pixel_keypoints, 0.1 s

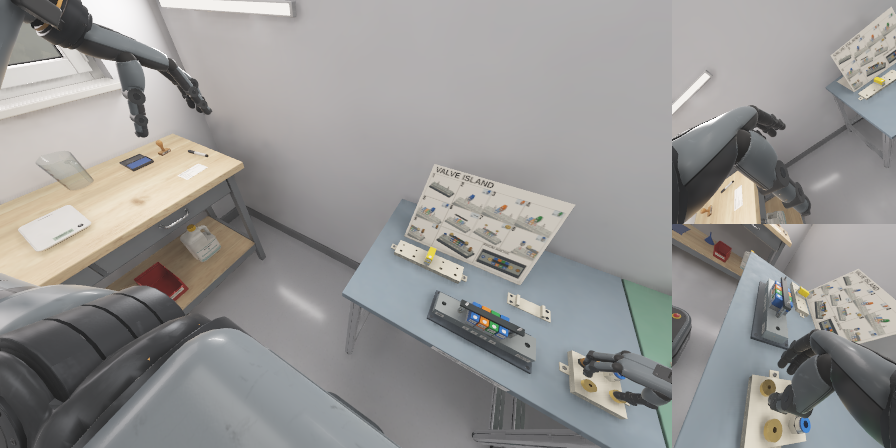R 637 375 529, 0 67 74, -55 -62 56, 40, tips 17 19 124, 26 75 125, 6 75 125, -13 40 66. L -295 -195 408, 0 68 73, -51 63 -58, 96, tips 17 13 122, 29 -106 123, 6 -107 125, -18 -107 121. Base. Camera 720, 0 -68 -73

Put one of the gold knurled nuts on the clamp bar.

R817723514780755512750718511t500500500i500500500r500500500 L293210499 B500500500
